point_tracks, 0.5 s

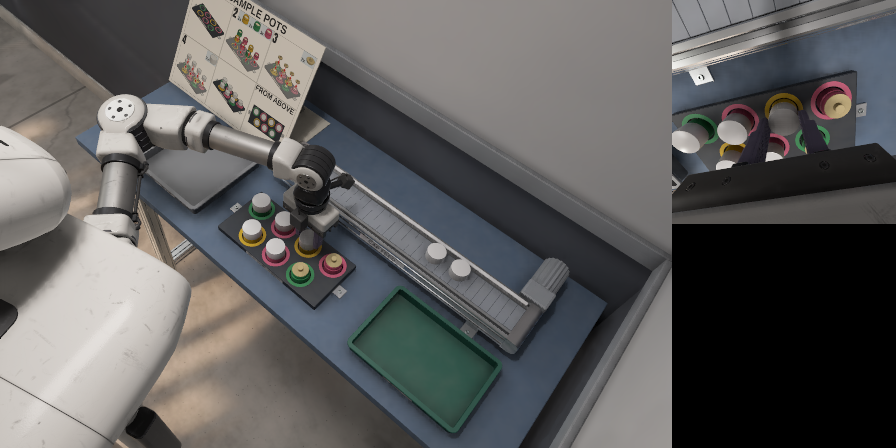R -58 25 1130, -8 56 82, 75 58 -32, 39. Base. Camera 1004, 8 -57 -82
0: (310.3, 201.4, 1.032)
1: (298.0, 226.8, 1.140)
2: (318.3, 243.0, 1.121)
base: (0.000, 0.000, 0.000)

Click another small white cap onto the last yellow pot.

0: (310.1, 204.8, 1.041)
1: (304.4, 234.9, 1.143)
2: (311.3, 240.5, 1.136)
